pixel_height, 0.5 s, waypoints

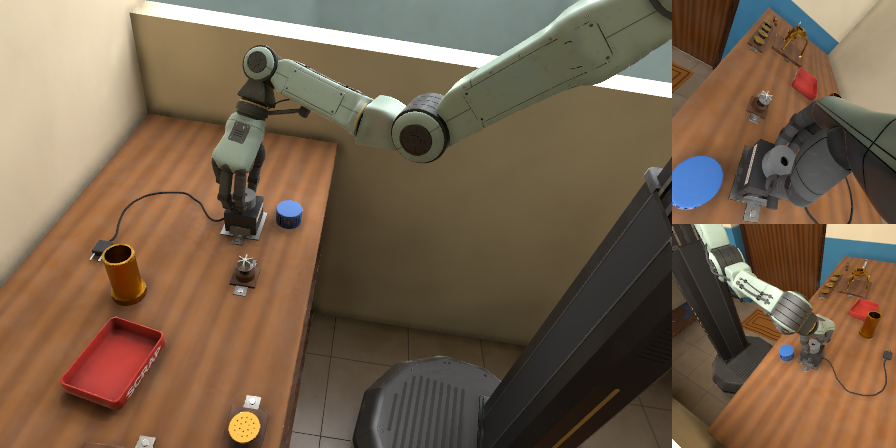R -123 622 745, -1 100 1, -35 0 -93, 39, tips 20 27 148, 31 84 150, 9 85 150, -13 52 67. Camera 704, 8 67 74, 99 -11 0

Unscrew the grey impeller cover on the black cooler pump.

R243195083499482499485t500532490i498484496m499484494r500499501
